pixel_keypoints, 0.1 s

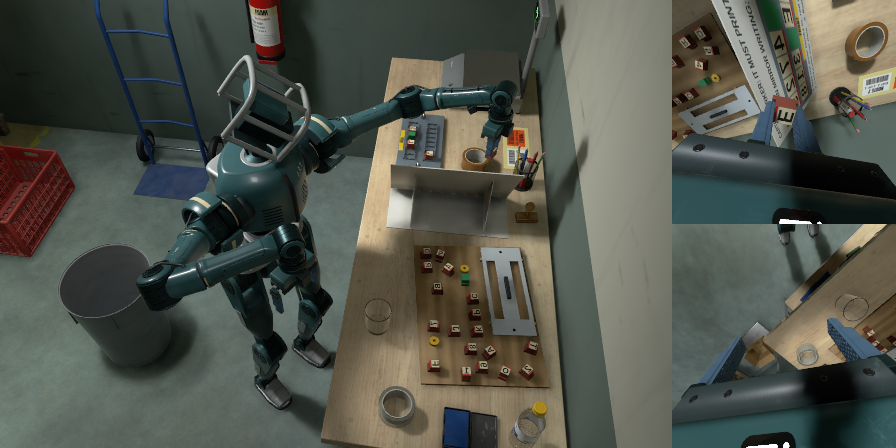R -99 172 1451, 3 65 76, 66 -59 48, 110. L 487 -235 1804, 3 65 76, 61 -61 50, 25. Base. Camera 1560, -3 -65 -76

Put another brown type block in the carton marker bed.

R456558500 L652332527647374522643379530 B500500500
